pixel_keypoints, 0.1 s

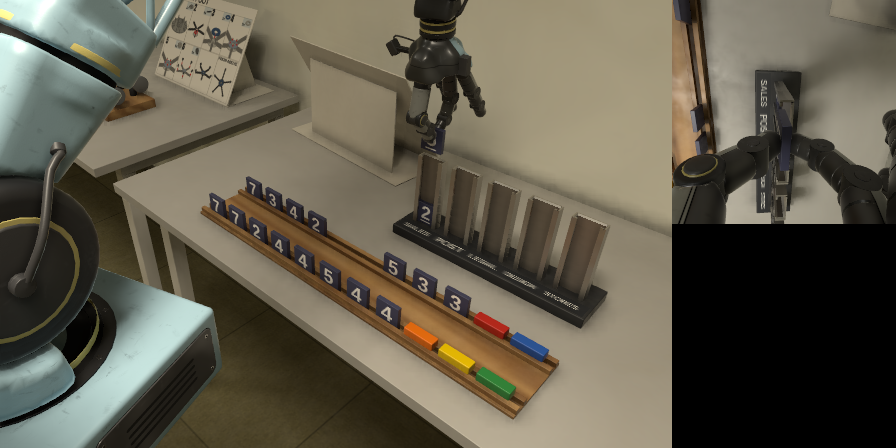R 182 -178 1040, 7 78 62, 69 -49 53, 2, tips 0 -13 175, 30 100 175, 0 12 178, -30 108 170. Camera 678, 0 -83 -56

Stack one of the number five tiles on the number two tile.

R601261504596355506602350503t500522488i500500500m500466480r500501500
